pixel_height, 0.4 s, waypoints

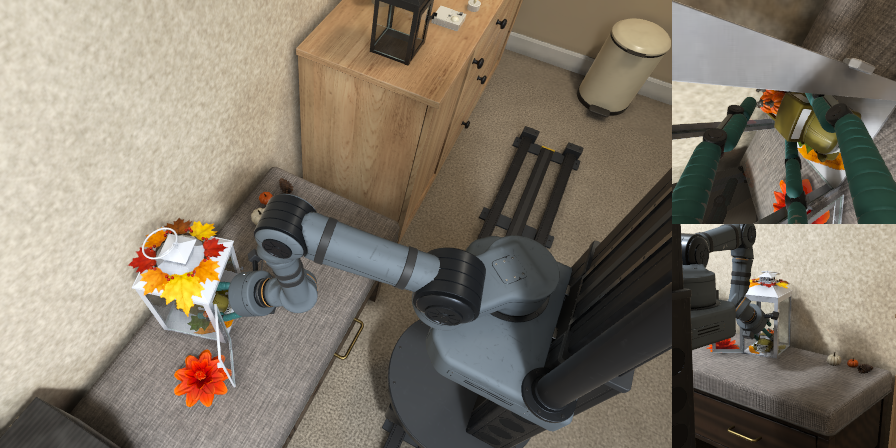R -288 1082 497, -81 56 19, 47 41 78, 70. Base. Camera 1152, 3 83 55, 100 -3 0

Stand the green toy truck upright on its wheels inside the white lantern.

R219298088500500500500
